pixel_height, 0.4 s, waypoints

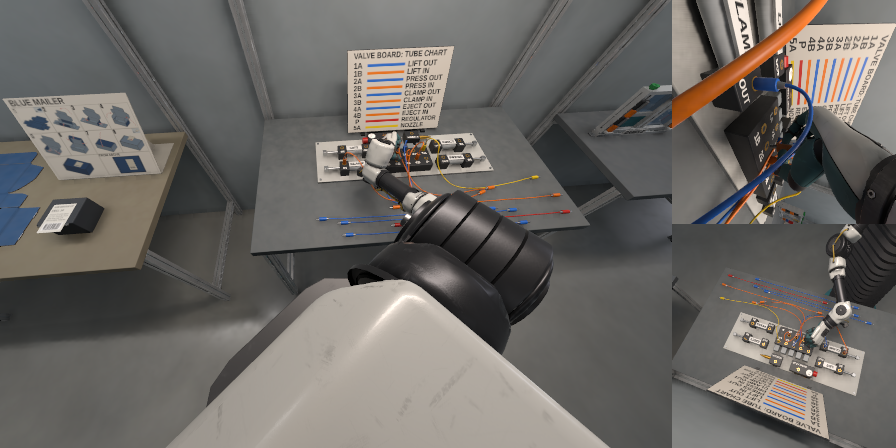R 241 622 665, 74 64 20, -26 0 97, 2, tips 17 34 107, 18 57 109, 6 45 63, -10 43 56, -22 42 51. Base. Head -45 60. Camera 695, 0 87 50, 100 0 0

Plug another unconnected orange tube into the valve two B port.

R399154066500500500498t501505498i501493497m500500500r500499501l500500501 B500500500
